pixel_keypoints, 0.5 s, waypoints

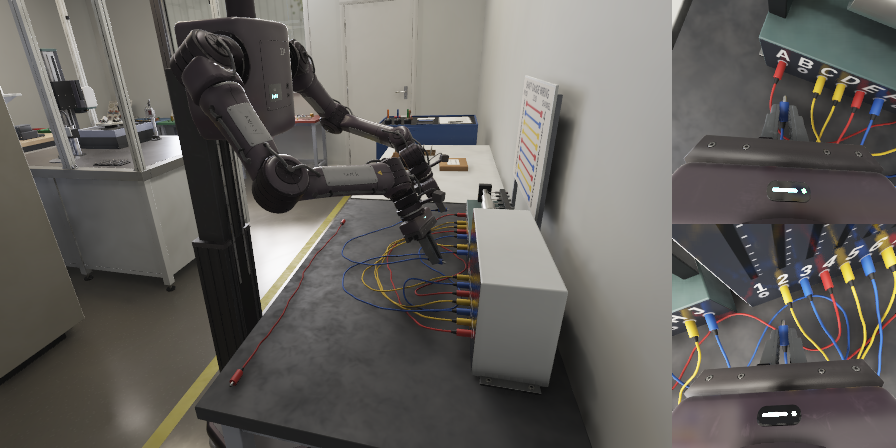R 254 86 989, 47 88 9, -52 35 -78, 12. L 357 -57 1312, 54 77 33, -1 39 -92, 13. Base. Camera 551, -5 -92 -39

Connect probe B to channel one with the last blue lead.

R589502495611557504611562512 L597440507614486501613483492
